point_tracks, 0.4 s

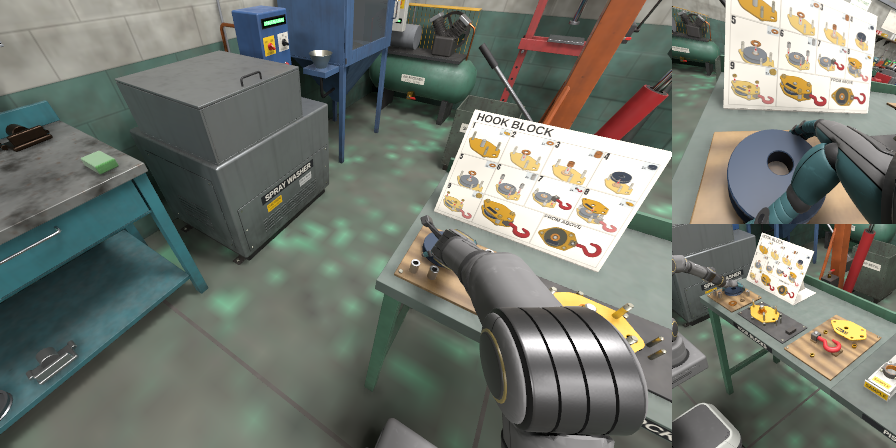R 282 64 737, -18 28 94, 94 -24 25, 81, tips 13 -21 97, 19 99 98, 4 99 100. Base. Camera 571, 0 -72 -69
0: (473.1, 236.8, 0.624)
1: (427.0, 252.8, 0.725)
2: (459.8, 242.8, 0.750)
3: (0.013, -0.021, 0.097)
4: (0.019, 0.099, 0.098)
5: (0.004, 0.099, 0.100)
base: (0.000, 0.000, 0.000)

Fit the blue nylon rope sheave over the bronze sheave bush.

0: (473.7, 235.3, 0.621)
1: (427.3, 251.7, 0.721)
2: (460.1, 241.7, 0.746)
3: (0.013, -0.002, 0.104)
4: (0.017, 0.083, 0.104)
5: (0.004, 0.089, 0.102)
